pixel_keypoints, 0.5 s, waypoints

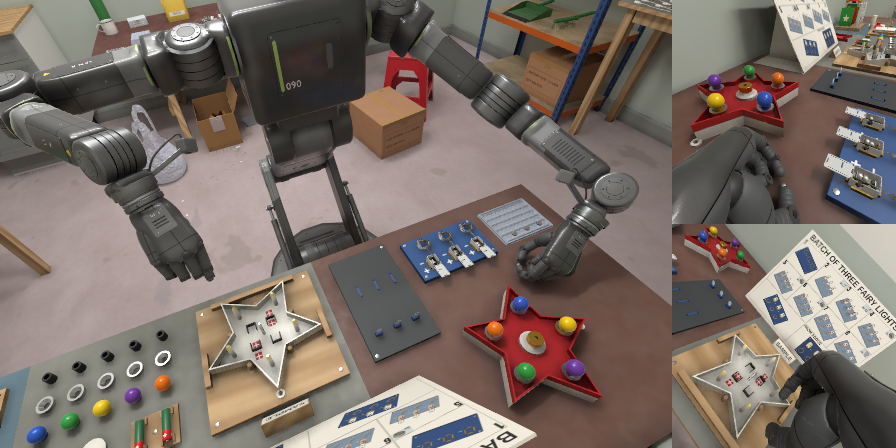R -233 76 592, 8 67 74, 67 52 -54, 17, tips 15 24 124, 15 69 125, 7 43 74, -10 40 66, -21 39 60. L 391 90 737, -48 42 77, 35 -71 61, 4, tips 18 -33 106, 18 -61 108, 7 -44 73, -10 -40 65, -22 -40 58. Base. Camera 1420, -8 -67 -74

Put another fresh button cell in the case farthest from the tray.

R336493500t500500500i500500500m500500500r500500500l500500500 L731510519677548503682565495t500500500i500500500m500500501r500500500l501501501 B500500500
